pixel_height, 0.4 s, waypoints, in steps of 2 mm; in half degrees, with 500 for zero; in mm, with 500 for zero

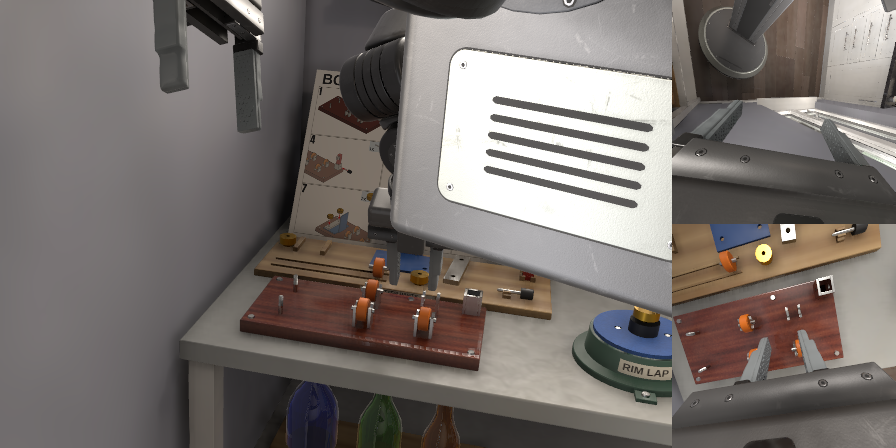R 122 410 915, 8 94 33, 97 0 -24, 39. L -93 136 640, 12 84 -52, -39 -44 -81, 110. Camera 1358, 2 35 94, 100 -5 0

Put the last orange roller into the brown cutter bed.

R381240471499500500500 L215097611500500500500
